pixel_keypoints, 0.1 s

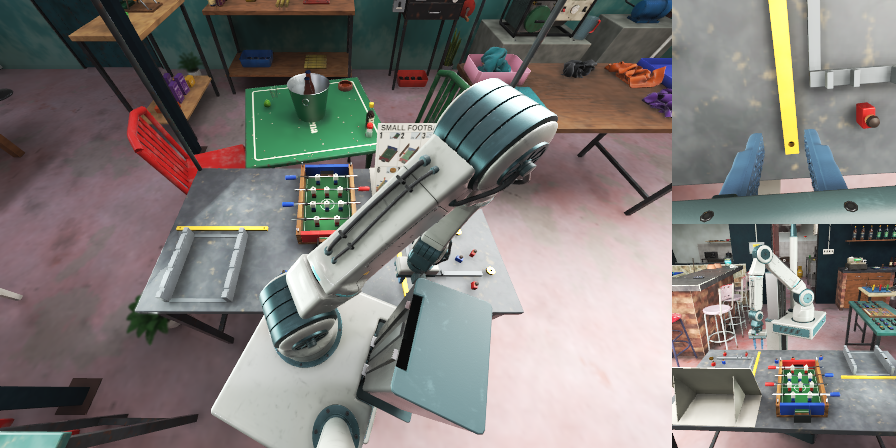R 229 176 780, 0 55 83, 100 -1 1, 34. Base. Head -67 56. Camera 812, 0 -56 -83

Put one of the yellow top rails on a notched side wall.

R581558502562582501579582501 E500500
